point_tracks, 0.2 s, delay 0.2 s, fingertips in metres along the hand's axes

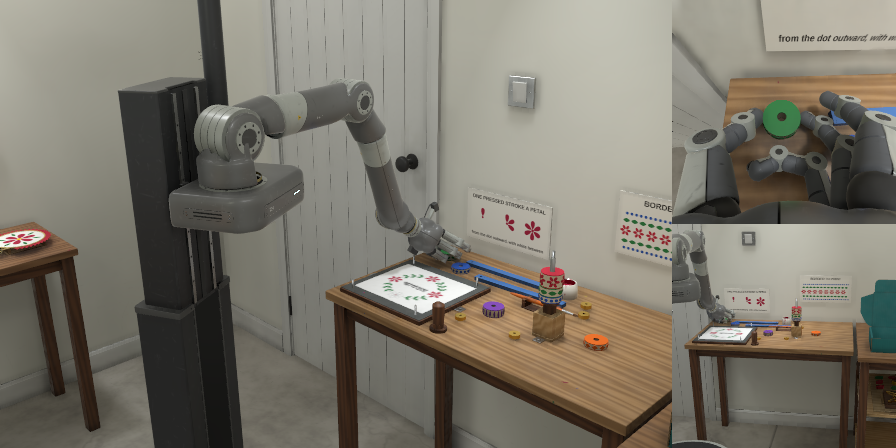R 344 84 2253, 67 41 62, 58 25 -78, 48, tips 0 -40 176, 30 55 178, 0 31 179, -30 -25 119. Base. Camera 853, -3 -94 -33
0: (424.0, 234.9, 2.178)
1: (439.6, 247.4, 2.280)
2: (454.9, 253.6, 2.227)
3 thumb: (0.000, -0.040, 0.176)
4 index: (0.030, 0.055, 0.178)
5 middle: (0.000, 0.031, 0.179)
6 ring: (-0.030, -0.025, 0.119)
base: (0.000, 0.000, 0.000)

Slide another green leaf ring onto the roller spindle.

0: (425.5, 227.6, 2.163)
1: (442.8, 241.2, 2.258)
2: (454.8, 245.9, 2.217)
3 thumb: (0.000, -0.029, 0.173)
5 middle: (0.000, 0.017, 0.175)
